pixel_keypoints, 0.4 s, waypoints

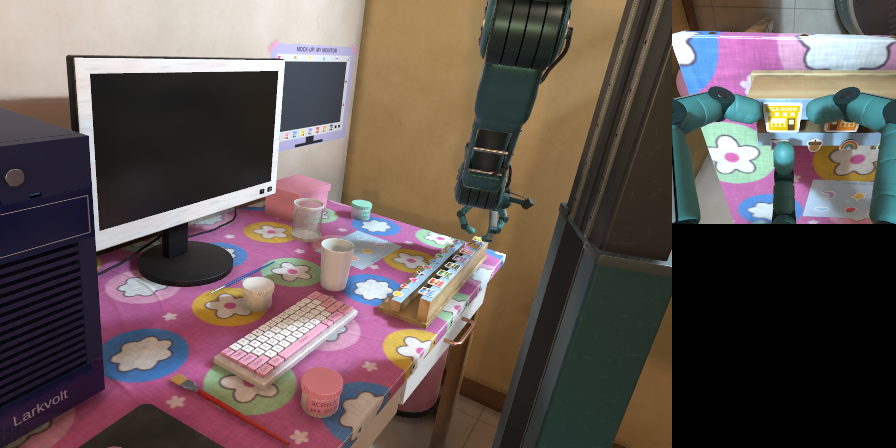R 384 36 1347, -11 92 36, -87 8 -49, 40, tips 0 -28 137, 24 14 136, -24 14 136. Base. Camera 548, 11 -93 -36

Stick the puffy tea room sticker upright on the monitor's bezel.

R653461503651522505633526502t500500500i500500500m500500500 B500500500
